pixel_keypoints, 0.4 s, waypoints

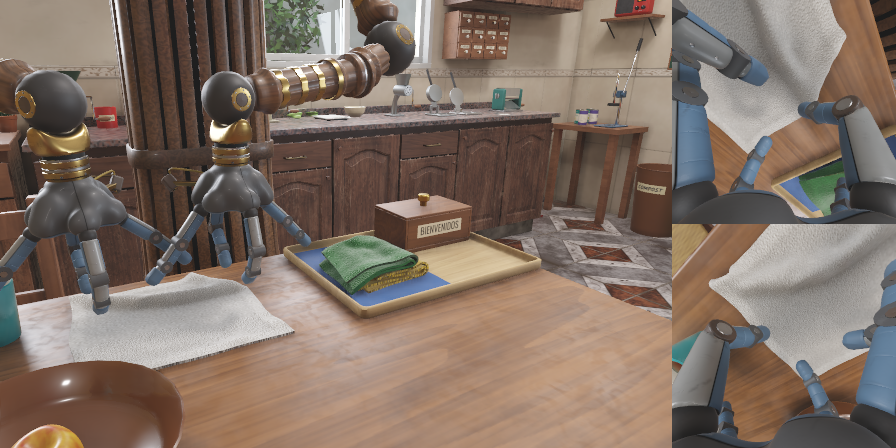R -371 105 709, 2 95 32, 62 24 -75, 62, tips 0 -41 179, 146 0 157, 0 41 179, -146 0 158. L -174 73 812, -2 96 29, -62 -24 74, 62, tips 0 41 179, 141 0 162, 0 -41 179, -146 0 157. Base. Camera 389, 0 -95 -30

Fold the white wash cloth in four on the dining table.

R241536520252629516263657522t500501499i500500500m500500500r499500500 L394501514387586515409611511t500499500i505500495m500501500r500500500 B500500500
